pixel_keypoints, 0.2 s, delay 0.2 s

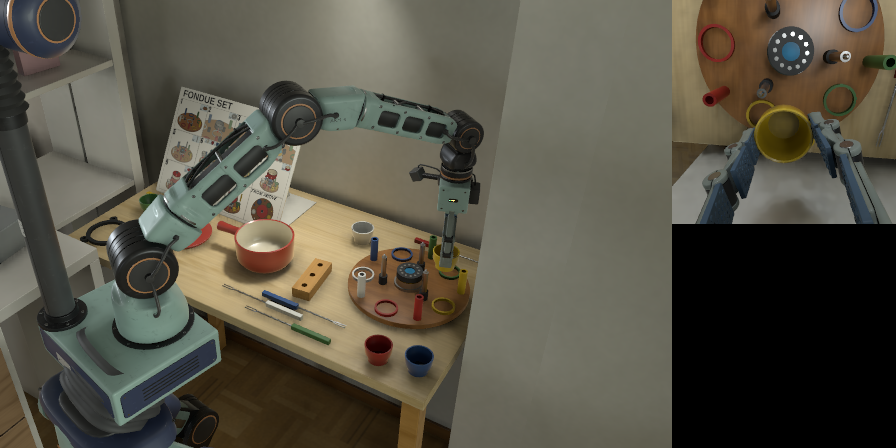R 239 55 1451, -1 83 55, 19 -54 82, 55. Base. Camera 997, 1 -83 -56

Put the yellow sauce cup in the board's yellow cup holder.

R614518503607599506609572500 B500500500
